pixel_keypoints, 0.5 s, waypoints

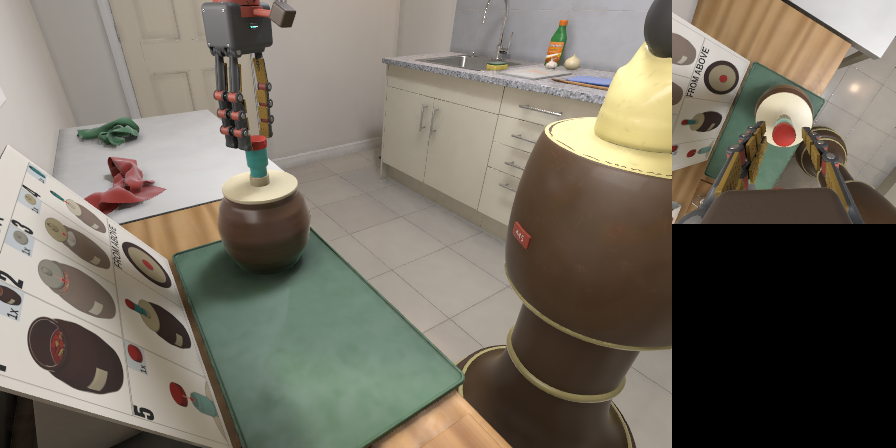R -137 -153 594, 0 86 52, 47 -46 75, 57. Camera 431, -1 -85 -52

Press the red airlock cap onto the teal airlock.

R411174444405315448436301453
